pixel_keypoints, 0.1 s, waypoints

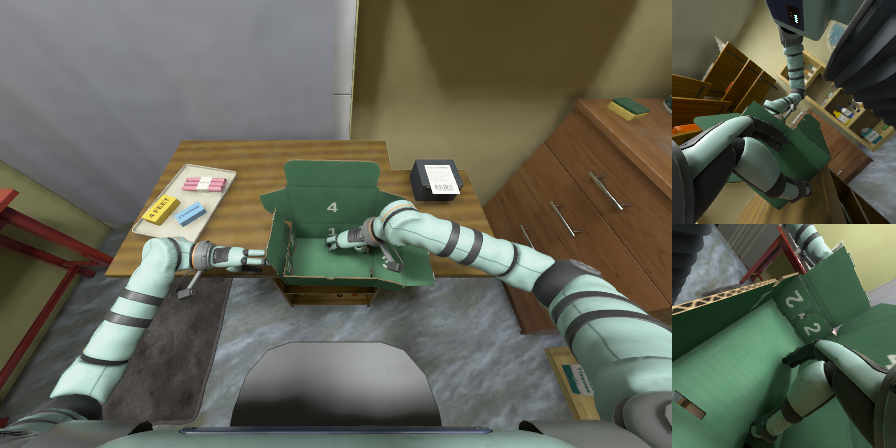R 31 70 601, -1 39 92, -99 -10 3, 81, tips 13 -9 102, 18 84 106, 3 90 105. L -167 100 532, 67 33 66, -74 36 57, 55, tips 13 -6 104, 18 -73 105, 2 -73 105. Base. Head 0 48. Camera 1317, 0 -54 -84

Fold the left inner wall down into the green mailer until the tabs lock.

R512517515527541512495537512t500503501i502490502m500500500 L381532510423562505442548494t500500500i499500500m501498501 B500500500
